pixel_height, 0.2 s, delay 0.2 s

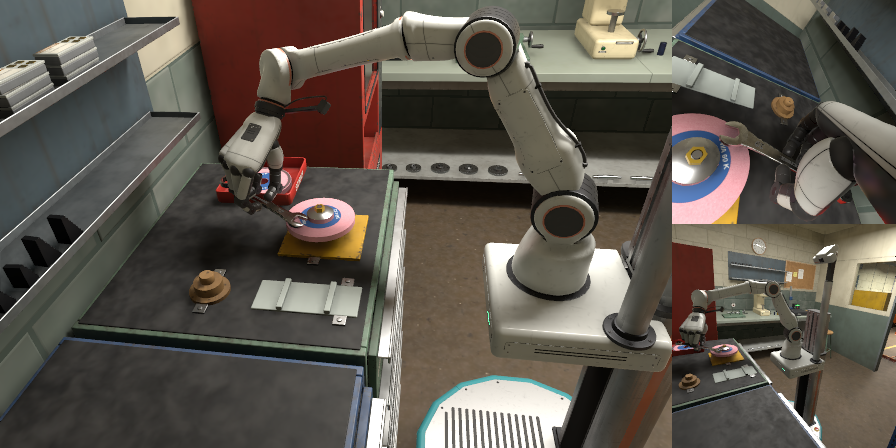R -189 596 927, -1 100 1, -56 0 -83, 2, tips 25 52 153, 25 89 156, 9 61 103, -14 57 91, -30 54 77. Base. Camera 667, -3 57 82, 100 5 0

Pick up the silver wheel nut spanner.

R260203067500477499498t500503499i501497498m500500500r500500501l501500500 B500500500
